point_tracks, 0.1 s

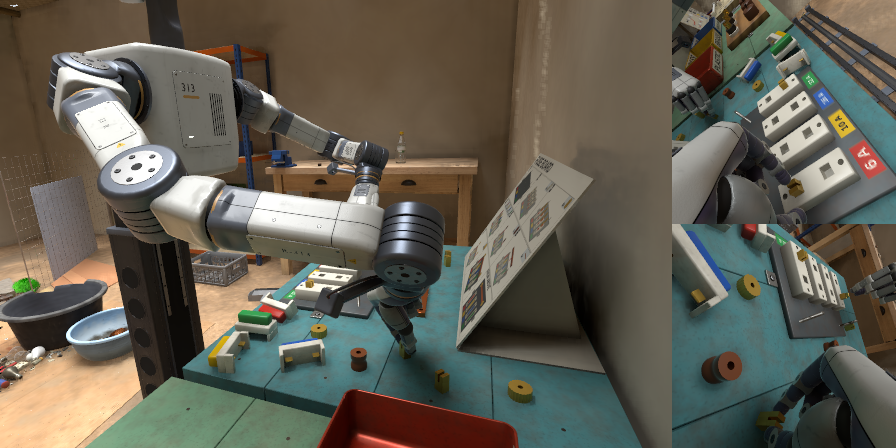R 102 174 545, 36 87 34, -32 -23 92, 3, tips 15 33 124, 16 57 125, 6 44 71, -10 40 63, -21 39 56. L 51 40 895, 5 97 22, 34 -22 92, 13, tips 15 -27 124, 15 -67 125, 7 -44 71, -10 -40 63, -22 -39 57. Base. Camera 1138, -5 -97 -25
0: (377.0, 273.5, 0.504)
1: (406.9, 343.4, 0.535)
2: (399.5, 335.5, 0.555)
3: (0.015, 0.033, 0.124)
4: (0.016, 0.057, 0.125)
5: (0.006, 0.044, 0.071)
6: (-0.010, 0.040, 0.063)
7: (-0.021, 0.039, 0.056)
10: (354.0, 190.6, 0.869)
11: (357.6, 237.5, 0.910)
12: (353.7, 241.1, 0.880)
13: (0.015, -0.027, 0.124)
14: (0.015, -0.067, 0.125)
15: (0.007, -0.044, 0.071)
16: (-0.010, -0.040, 0.063)
17: (-0.022, -0.039, 0.057)
base: (0.000, 0.000, 0.000)

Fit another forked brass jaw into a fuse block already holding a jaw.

0: (373.7, 256.8, 0.506)
1: (403.4, 327.3, 0.537)
2: (397.2, 320.8, 0.555)
3: (0.016, 0.044, 0.121)
4: (0.018, 0.047, 0.122)
5: (0.006, 0.044, 0.068)
6: (-0.010, 0.040, 0.060)
7: (-0.021, 0.039, 0.054)
10: (355.3, 186.9, 0.921)
11: (358.8, 231.2, 0.964)
12: (354.8, 234.5, 0.934)
15: (0.007, -0.044, 0.072)
16: (-0.010, -0.040, 0.065)
17: (-0.021, -0.039, 0.058)
